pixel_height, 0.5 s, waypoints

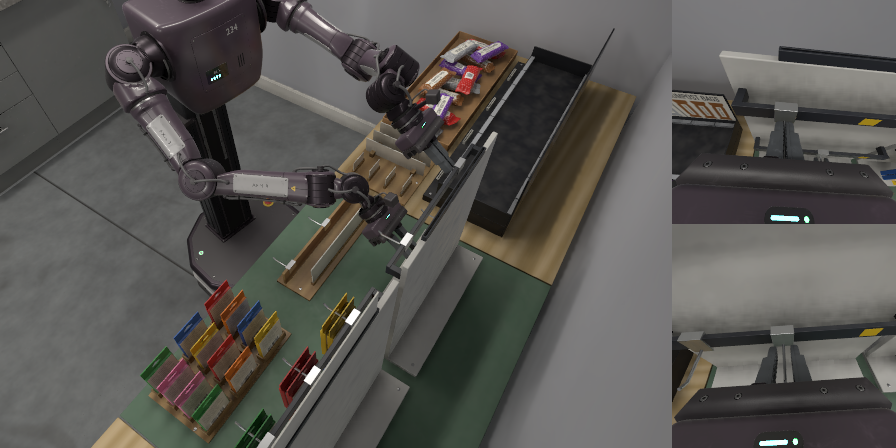R 175 971 625, 67 58 -46, -55 -2 -83, 18. L 242 780 724, 67 59 -45, -55 0 -83, 3. Base. Camera 1153, 0 81 59, 100 0 0

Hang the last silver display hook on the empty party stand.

R407247189500500500501 L444162378500500500515 B500500500
